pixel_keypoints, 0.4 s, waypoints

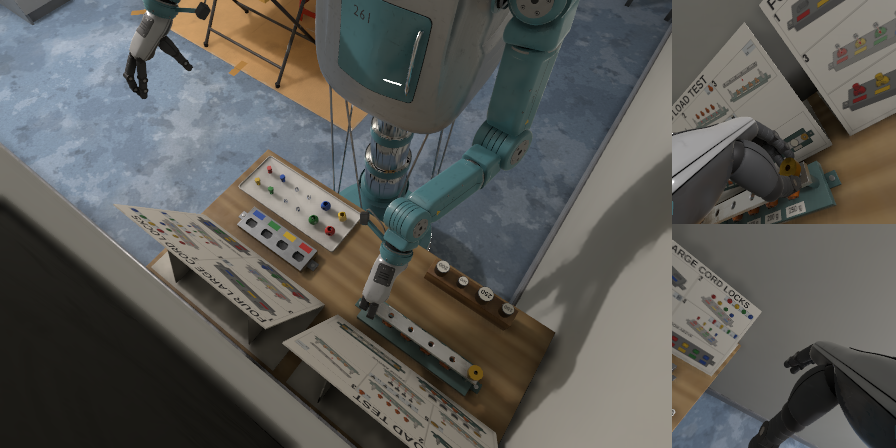R -375 -318 892, 1 47 88, -74 60 -31, 96, tips 15 -12 123, 21 106 124, 4 106 125. L 83 164 900, 1 47 88, 38 -82 44, 23, tips 15 -29 125, 24 -66 126, 6 -66 125. Base. Camera 974, -1 -47 -88

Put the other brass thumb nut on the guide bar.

R306210500352264500306303500 L541582509538602504534619511t501490497i499505498m500503499
